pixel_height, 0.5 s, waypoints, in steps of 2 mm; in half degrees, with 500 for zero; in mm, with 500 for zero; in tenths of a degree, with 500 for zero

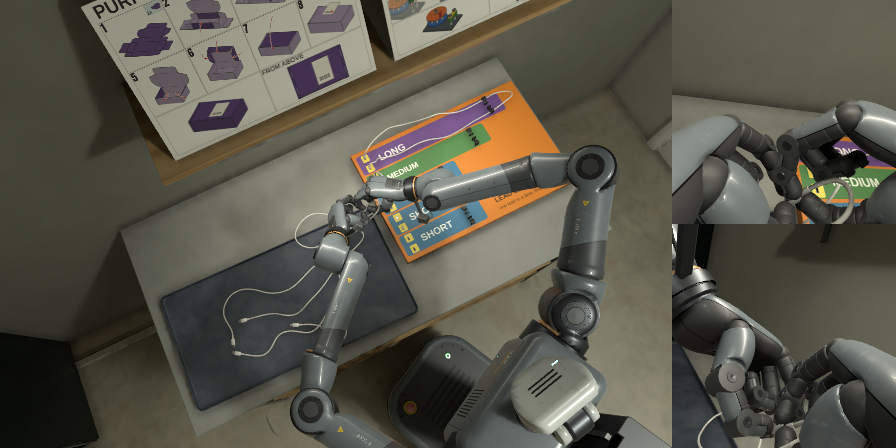R 0 1351 449, -53 82 -24, -82 -41 40, 0, tips 17 34 107, 24 50 109, 6 44 69, -13 40 60. L -1 1361 445, 67 67 32, 56 -18 -81, 0, tips 18 -33 108, 25 -54 110, 6 -45 63, -14 -43 57. Base. Camera 1508, -5 96 29, 100 5 0

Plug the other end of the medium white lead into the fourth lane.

R362207078500500500501t503518491i499485489m500500495r500501497 L362210074500500500511t500507500i501489499m500500504r500501503 B500500500
